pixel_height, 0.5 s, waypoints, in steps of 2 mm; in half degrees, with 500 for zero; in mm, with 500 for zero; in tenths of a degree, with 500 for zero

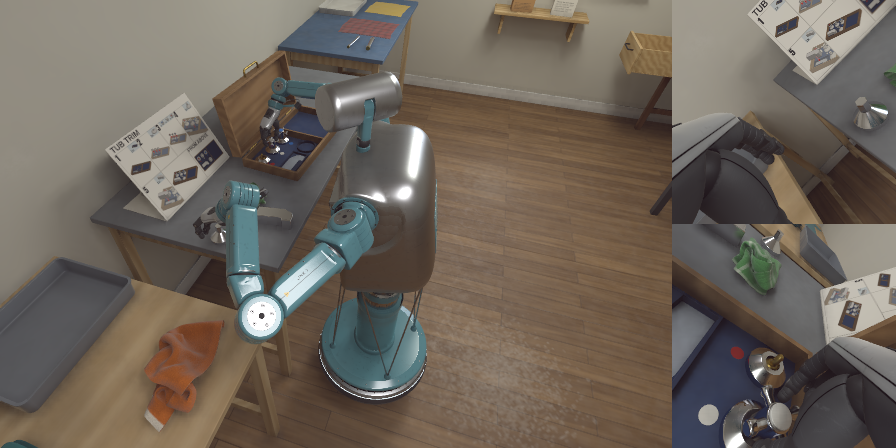R -262 947 1479, 0 100 0, -61 0 -79, 26, tips 15 18 124, 15 75 126, 7 44 69. L -299 802 770, 0 100 0, 92 0 -40, 96, tips 15 12 123, 21 -106 124, 4 -106 125. Base. Camera 1824, 1 69 72, 100 -1 0

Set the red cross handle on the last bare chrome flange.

R269136449500500500501t500500500i500500500m500500505 L218236515498499501500 B500500500
